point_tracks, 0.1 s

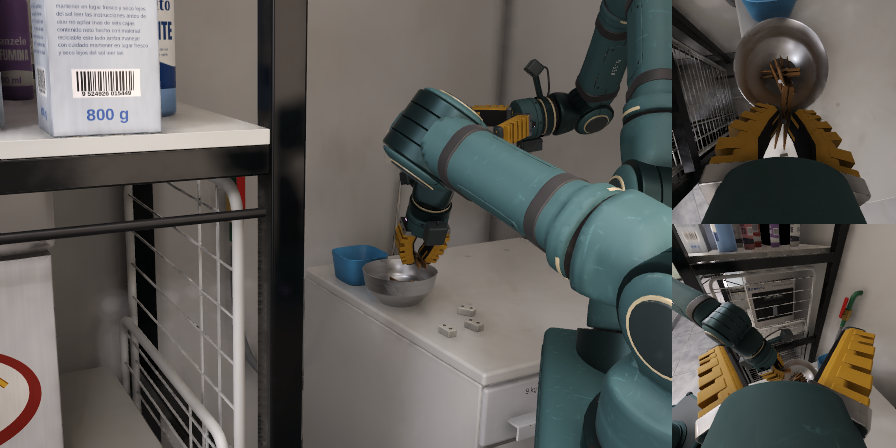R 246 -166 1332, -98 17 -13, -19 -37 91, 87. L 140 52 1346, -12 76 64, 98 -3 22, 11. Camera 487, 2 -97 -25
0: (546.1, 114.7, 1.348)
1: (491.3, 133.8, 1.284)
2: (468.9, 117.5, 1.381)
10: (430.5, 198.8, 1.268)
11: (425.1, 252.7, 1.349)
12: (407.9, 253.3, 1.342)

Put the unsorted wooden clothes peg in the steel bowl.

0: (546.1, 114.7, 1.348)
1: (491.4, 133.8, 1.284)
2: (469.0, 117.5, 1.381)
10: (429.8, 199.8, 1.273)
11: (424.0, 252.9, 1.354)
12: (407.5, 253.6, 1.348)
